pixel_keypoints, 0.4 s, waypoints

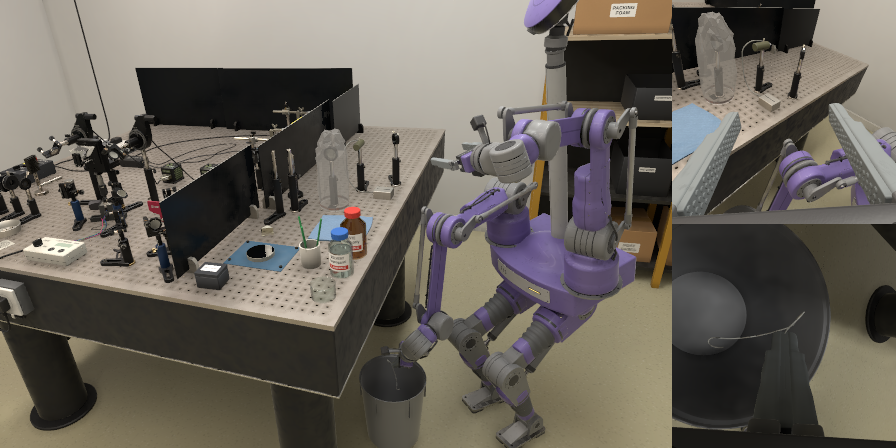R 210 493 1776, -19 50 85, 8 -85 52, 0. L 282 -171 1234, -29 -19 94, 88 -44 18, 80. Camera 1576, -6 -89 -45

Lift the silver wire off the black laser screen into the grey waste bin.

R568707510558724510558716510 L638425515
